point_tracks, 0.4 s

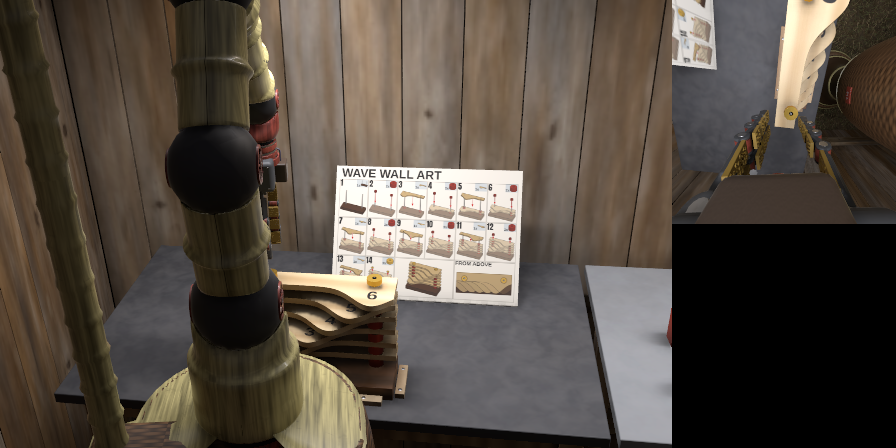R -129 32 1508, 4 88 47, 0 47 -88, 47. Camera 1015, -4 -88 -47
0: (261.3, 182.3, 1.452)
1: (267.9, 231.6, 1.538)
2: (265.2, 249.1, 1.479)

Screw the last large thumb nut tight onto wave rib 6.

0: (260.1, 149.0, 1.451)
1: (267.2, 197.8, 1.547)
2: (263.5, 219.3, 1.467)
